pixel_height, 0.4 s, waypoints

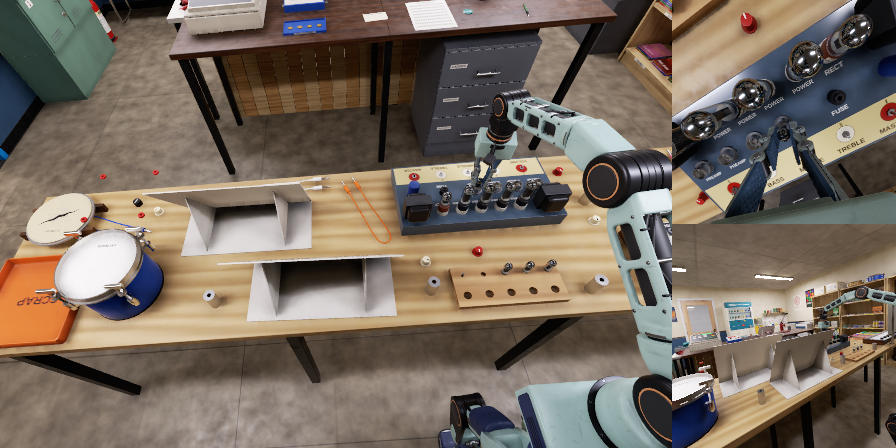R 399 839 734, 1 100 2, -98 0 21, 19. Base. Camera 945, -5 82 57, 100 6 0

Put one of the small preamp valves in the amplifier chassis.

R479179104499500500492 B500500500
